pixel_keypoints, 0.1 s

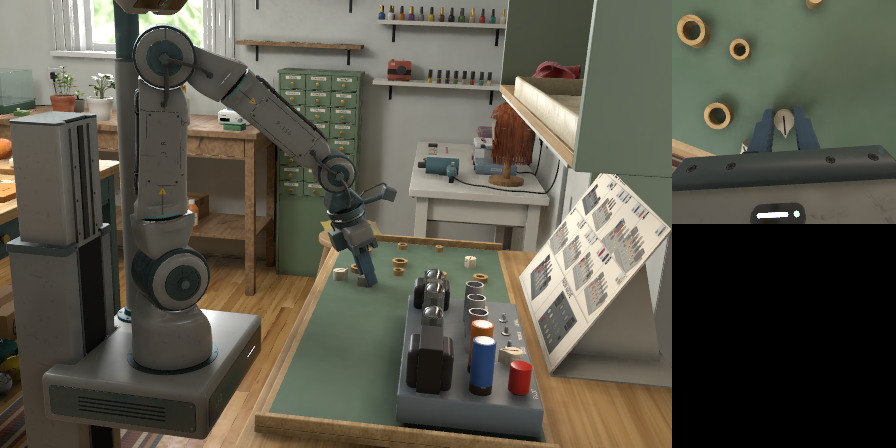R 62 100 1351, 30 88 37, 31 27 -91, 23. Base. Camera 496, 4 -96 -28

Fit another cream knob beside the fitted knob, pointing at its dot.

R513483496529562489533567504 B500500500
